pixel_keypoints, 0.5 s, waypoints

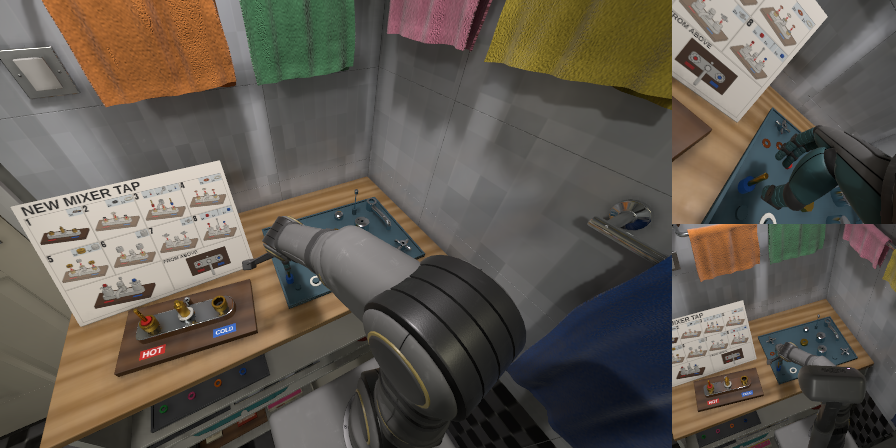R -122 90 663, -1 72 69, -22 -68 70, 33, tips 12 16 105, 20 62 106, 5 62 105. Base. Camera 624, 0 -72 -69

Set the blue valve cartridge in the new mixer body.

R447533586454587580452567569t500500500i500500500m500500500 B500500500
